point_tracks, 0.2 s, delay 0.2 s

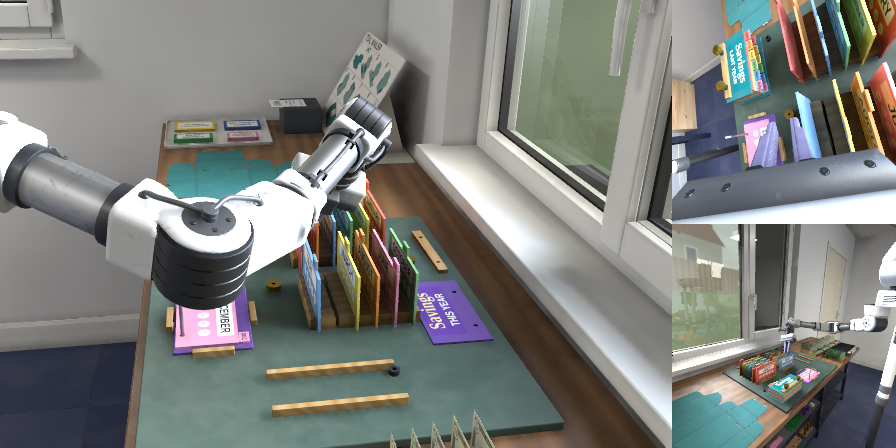R -53 -7 1183, -40 56 73, 92 26 30, 18. Base. Camera 627, 2 -92 -40
0: (331.3, 172.2, 1.095)
1: (290.0, 215.1, 1.177)
2: (312.5, 221.4, 1.188)
base: (0.000, 0.000, 0.000)

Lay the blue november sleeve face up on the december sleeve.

0: (337.0, 154.9, 1.181)
1: (311.5, 200.9, 1.270)
2: (333.5, 202.2, 1.279)
